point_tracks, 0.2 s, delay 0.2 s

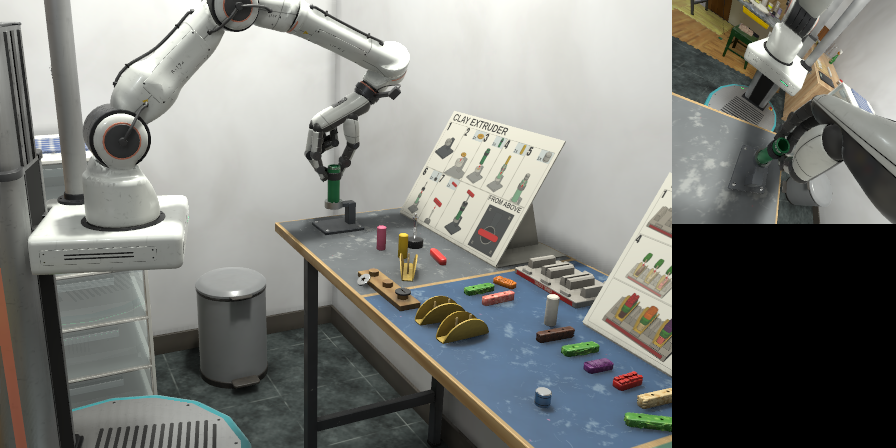R -8 -127 1673, -3 95 31, -98 3 -19, 12, tips 10 50 173, 35 90 179, 8 77 174, -15 61 80, -31 60 72. Base. Camera 549, 1 -95 -32
0: (333.3, 121.4, 1.636)
1: (338.1, 170.5, 1.676)
2: (325.2, 170.7, 1.670)
3: (0.010, 0.050, 0.173)
4: (0.035, 0.090, 0.179)
5: (0.008, 0.077, 0.174)
6: (-0.015, 0.061, 0.080)
7: (-0.031, 0.060, 0.072)
base: (0.000, 0.000, 0.000)

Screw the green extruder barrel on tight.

0: (334.7, 115.3, 1.625)
1: (346.3, 164.8, 1.667)
2: (320.8, 165.3, 1.656)
3: (0.022, 0.033, 0.177)
4: (0.033, 0.099, 0.178)
5: (0.009, 0.099, 0.178)
6: (-0.015, 0.057, 0.092)
7: (-0.030, 0.055, 0.083)
base: (0.000, 0.000, -0.001)
